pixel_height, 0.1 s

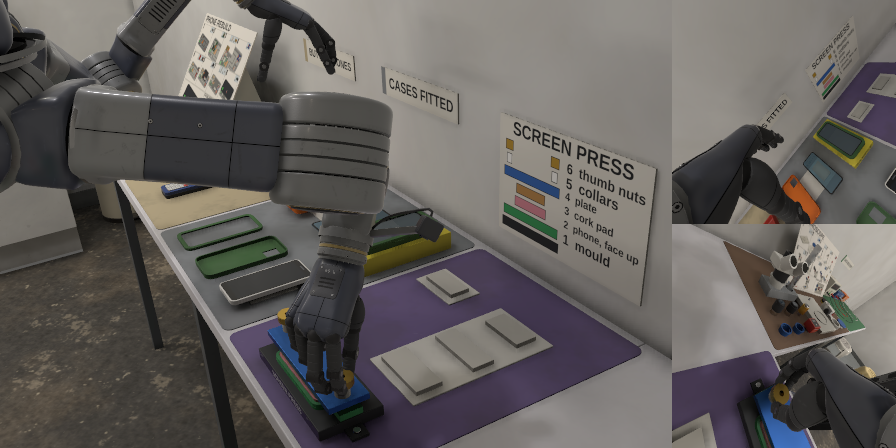R -41 541 692, 0 100 0, -45 0 -89, 21, tips 15 29 124, 24 65 125, 6 65 125, -10 40 65, -21 39 59. L -94 298 1210, 0 100 -1, -99 0 -14, 96, tips 15 12 123, 21 -106 124, 4 -106 125, -13 -107 122, -28 -104 102. Base. Camera 610, -4 44 90, 100 9 0

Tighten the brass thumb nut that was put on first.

R340374069500500500484t503529489i498487496m499486494r500500497l501500497 L295070312
